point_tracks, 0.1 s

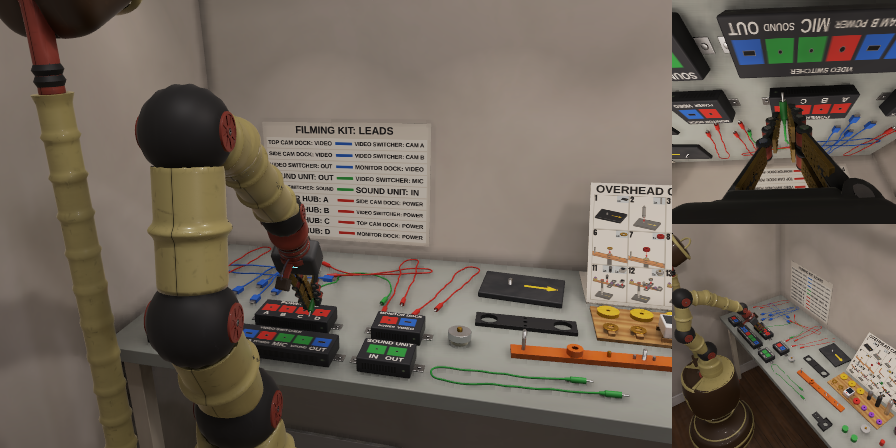R -53 163 1273, 17 65 74, -96 -6 27, 10. Base. Camera 1489, -4 -94 -33
0: (299.6, 264.4, 1.184)
1: (317.7, 297.5, 1.269)
2: (304.6, 296.1, 1.277)
base: (0.000, 0.000, 0.000)

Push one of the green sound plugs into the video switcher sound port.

0: (300.1, 264.4, 1.184)
1: (317.4, 297.5, 1.270)
2: (305.6, 296.3, 1.277)
